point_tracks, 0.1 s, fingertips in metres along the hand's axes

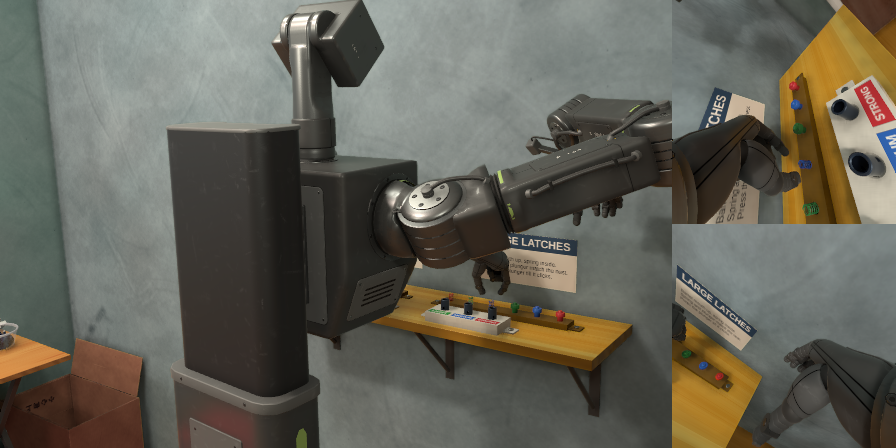R 455 -15 1330, 3 98 20, 67 -17 72, 81, tips 13 -10 103, 18 89 104, 3 90 105, -11 90 102, -24 88 86. L 324 138 1537, 8 85 52, -99 0 15, 13, tips 12 -21 104, 13 -58 105, 5 -37 61, -8 -34 55, -18 -32 49. Camera 504, -3 -98 -20
0: (590.2, 148.0, 1.306)
1: (575.6, 219.2, 1.293)
2: (599.2, 210.3, 1.366)
3 thumb: (0.013, -0.010, 0.103)
4 index: (0.018, 0.089, 0.104)
5 middle: (0.003, 0.090, 0.105)
6 ring: (-0.011, 0.090, 0.102)
7 little: (-0.024, 0.088, 0.086)
10: (492.1, 240.7, 1.475)
11: (482.3, 289.0, 1.540)
12: (498.7, 289.2, 1.535)
13 thumb: (0.012, -0.021, 0.104)
14 index: (0.013, -0.058, 0.105)
15 middle: (0.005, -0.037, 0.061)
16 ring: (-0.008, -0.034, 0.055)
17 little: (-0.018, -0.032, 0.049)

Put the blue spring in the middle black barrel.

0: (590.2, 148.0, 1.306)
1: (575.7, 219.3, 1.293)
2: (599.3, 210.3, 1.366)
10: (492.1, 241.0, 1.475)
11: (482.5, 289.2, 1.540)
12: (498.8, 289.3, 1.535)
13 thumb: (0.012, -0.022, 0.105)
14 index: (0.012, -0.057, 0.105)
17 little: (-0.018, -0.033, 0.050)
